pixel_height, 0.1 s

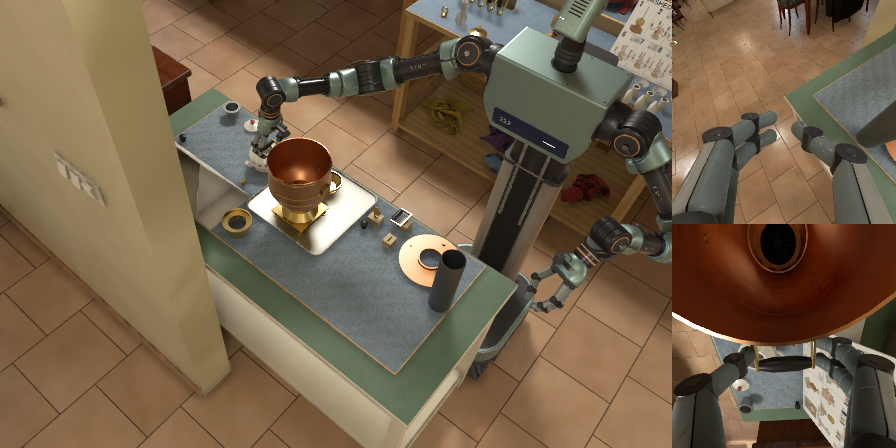R -161 1413 1381, -6 100 5, -66 0 -75, 62, tips 0 -39 145, 12 39 146, -12 40 146. L 531 1287 757, -66 65 -38, -30 25 92, 15, tips 0 17 146, 12 -16 147, -12 -15 147. Base. Camera 1664, 3 80 61, 100 -4 0

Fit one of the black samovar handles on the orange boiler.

R269146251500500500499t500499500i500501500m500501500 L533300378500500500500t500500500i500500500m500500500 B500500500
